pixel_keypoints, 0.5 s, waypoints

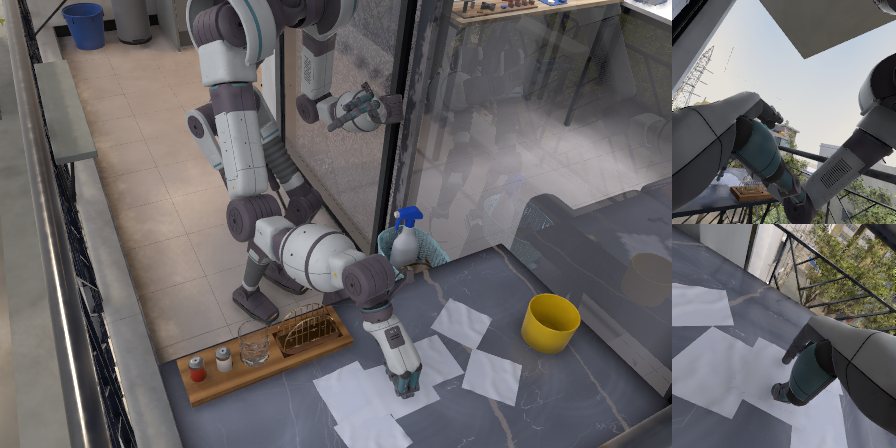R 134 338 1183, 0 75 66, 42 60 -68, 24, tips 22 26 153, 22 88 155, 9 54 92. L 14 -290 1511, -81 46 -36, -32 16 93, 119, tips 21 14 152, 30 -130 154, 6 -130 154. Base. Camera 1767, 5 -76 -65

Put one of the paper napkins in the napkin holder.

R565684502556725499564742506t500508500i501489500m500501500 L538317500t500500500i500500500m500500500 B500500500
